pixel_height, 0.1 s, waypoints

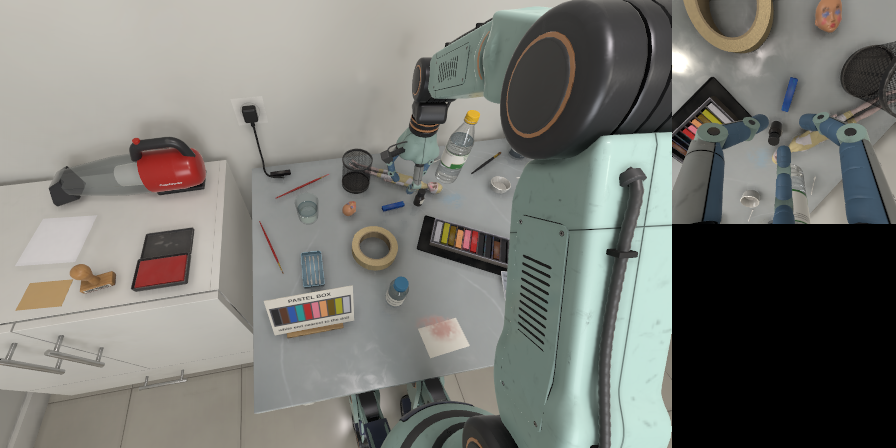R 180 533 492, -1 100 -5, -4 5 100, 41, tips 0 -29 146, 25 14 147, -25 14 146. Base. Head -10 56. Camera 635, 0 83 56, 100 0 0

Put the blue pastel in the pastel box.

R396181078505469500501t500500500i500500500m500500500 B500500500 E498500
